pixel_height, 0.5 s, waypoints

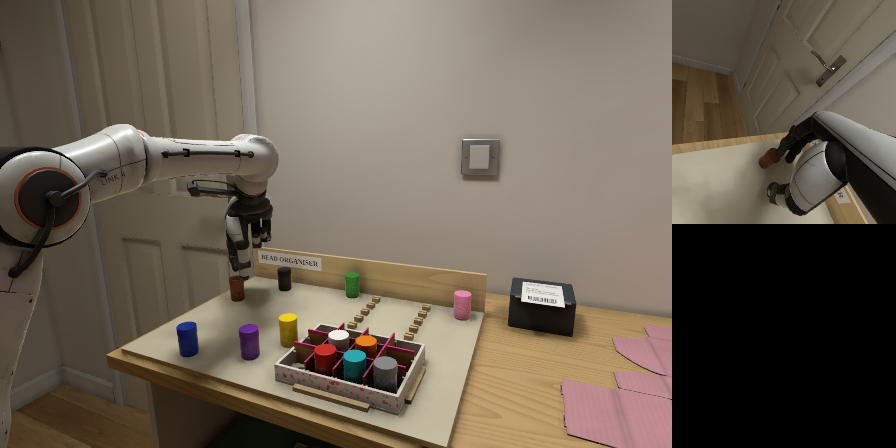R -227 303 910, 1 100 -2, -33 2 94, 47, tips 22 32 177, 34 101 178, 9 101 178, -14 57 94, -30 55 84. Base. Camera 410, -1 22 98, 100 2 0

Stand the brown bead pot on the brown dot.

R234264101503500501501t500500500i500501500m500499500r500500500l500500500 B500500500
